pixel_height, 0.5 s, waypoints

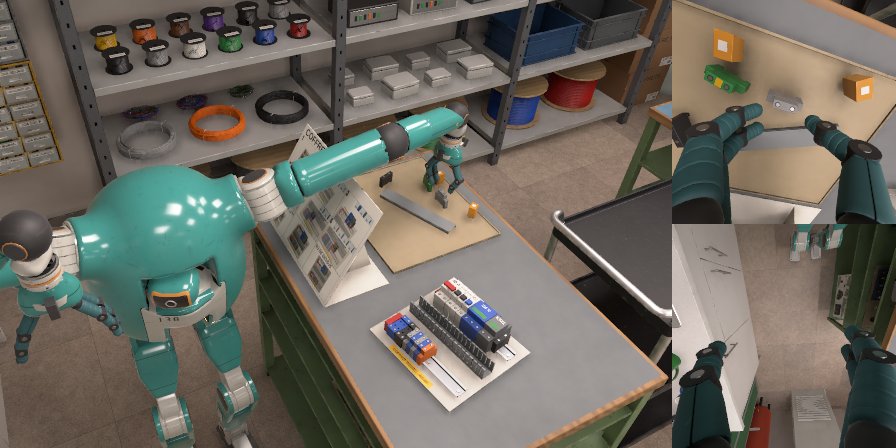R -419 830 625, 0 100 0, 89 0 45, 126, tips 0 -75 146, 12 74 147, -12 74 147. L 340 1129 1433, -1 100 0, 66 0 -76, 46, tips 0 32 146, 12 -31 147, -12 -31 146. Base. Camera 1215, 1 67 74, 100 -2 0

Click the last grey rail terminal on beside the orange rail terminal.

R069338385 L441190059500500499500t500500500i500500500m500500500 B500500500
